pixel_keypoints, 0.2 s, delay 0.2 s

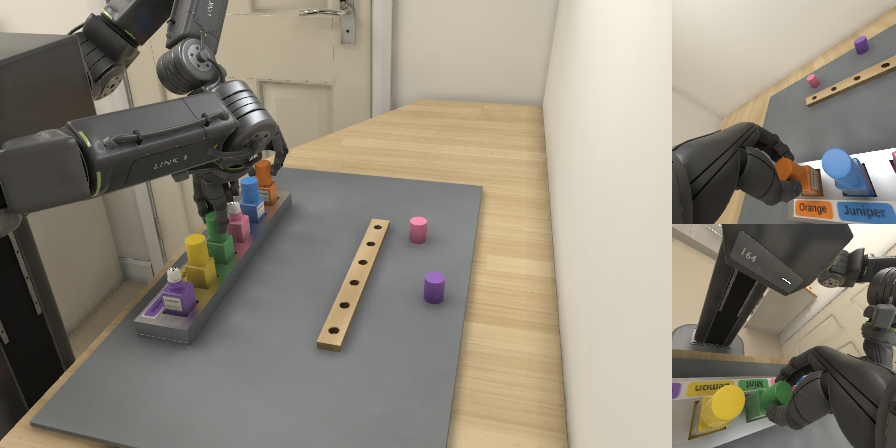R -169 -4 816, 3 86 50, -53 -41 74, 23, tips 13 21 105, 20 57 105, 5 56 106, -8 34 55, -17 33 50. L -122 -93 963, 3 86 50, -97 15 -19, 22, tips 13 -21 105, 21 -55 106, 6 -57 106, -8 -34 55, -18 -32 50. Base. Camera 499, -3 -86 -51

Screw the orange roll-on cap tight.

R368377499380503505381489494t500514496i499494499m500493497r500500499l500500498 L420313500420416506434417493t502477492i498511496m499511495r500500498l500500498 B500500500
